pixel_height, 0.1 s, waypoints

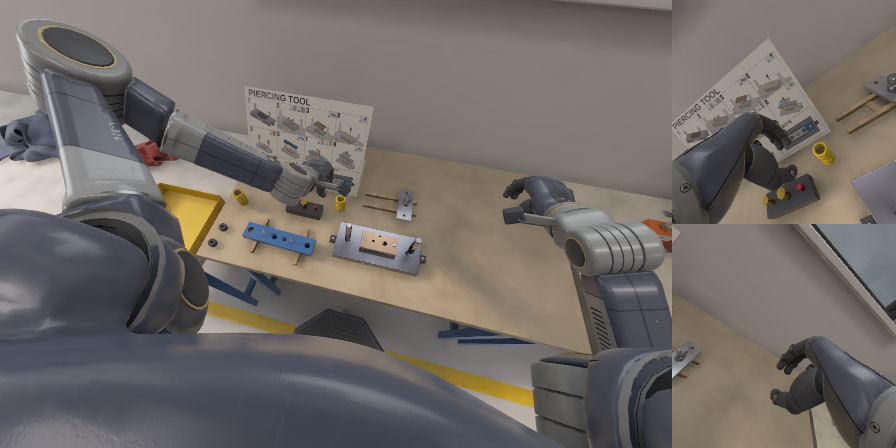R 406 439 285, 10 94 32, 28 -34 90, 30, tips 15 24 125, 24 69 125, 7 70 125, -10 40 66, -22 39 59. L -32 542 412, 9 99 13, -24 15 -96, 30, tips 15 -24 124, 24 -70 125, 6 -70 125, -10 -41 66, -21 -39 59. Base. Head 14 62. Camera 693, 0 88 47, 100 0 0

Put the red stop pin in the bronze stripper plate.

R509203254500499500501t499500500i500499500m500500500r500500499l501500500 L312194121492499505501t500501500i500499500m500500500r500500500l501500500 B501500500 E500495
